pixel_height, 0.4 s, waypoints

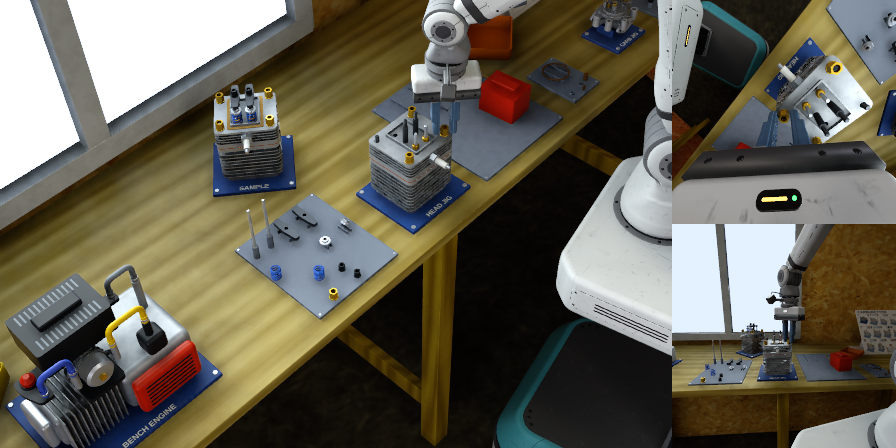R 122 1099 1216, 0 100 0, -100 0 -4, 18. Base. Camera 1247, -4 74 67, 100 6 0

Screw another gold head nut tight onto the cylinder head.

R443124149500441501489 B499500500
